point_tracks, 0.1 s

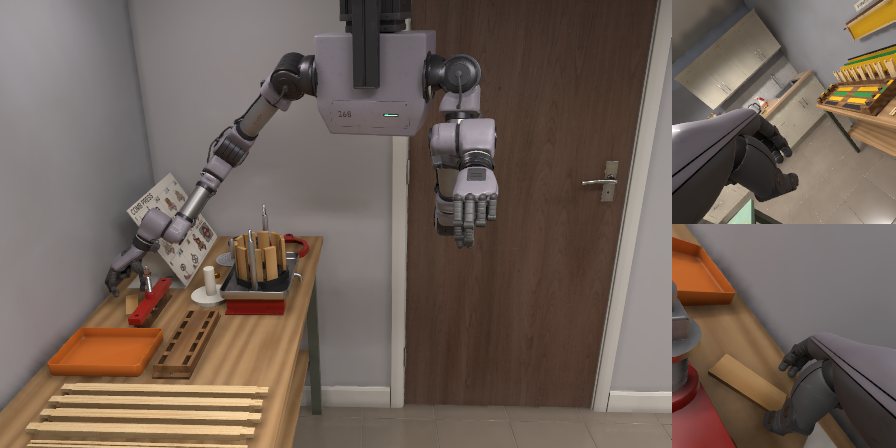R -623 198 1694, 3 93 36, -94 15 -30, 58, tips 15 11 125, 24 83 126, 5 83 125, -11 40 66, -27 38 60. L 238 29 1037, 0 100 6, 30 -6 95, 22, tips 15 -28 124, 22 -66 126, 5 -65 125, -11 -40 66, -27 -37 60. Base. Camera 815, -3 -93 -36
0: (121.6, 252.2, 1.651)
1: (141.8, 286.2, 1.705)
2: (114.6, 291.0, 1.682)
3: (0.015, 0.011, 0.125)
4: (0.024, 0.083, 0.126)
5: (0.005, 0.083, 0.125)
6: (-0.011, 0.040, 0.066)
7: (-0.027, 0.038, 0.060)
10: (464.8, 173.4, 1.029)
11: (464.8, 237.7, 1.057)
12: (463.0, 239.7, 1.017)
13: (0.015, -0.028, 0.124)
14: (0.022, -0.066, 0.126)
15: (0.005, -0.065, 0.125)
16: (-0.011, -0.040, 0.066)
17: (-0.027, -0.037, 0.060)
base: (0.000, 0.000, 0.000)

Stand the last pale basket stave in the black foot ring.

0: (121.7, 252.9, 1.651)
1: (141.4, 286.9, 1.706)
2: (115.3, 291.5, 1.683)
3: (0.015, 0.013, 0.125)
5: (0.005, 0.082, 0.125)
6: (-0.011, 0.040, 0.067)
10: (464.8, 173.4, 1.029)
11: (464.9, 237.7, 1.057)
12: (463.1, 239.7, 1.017)
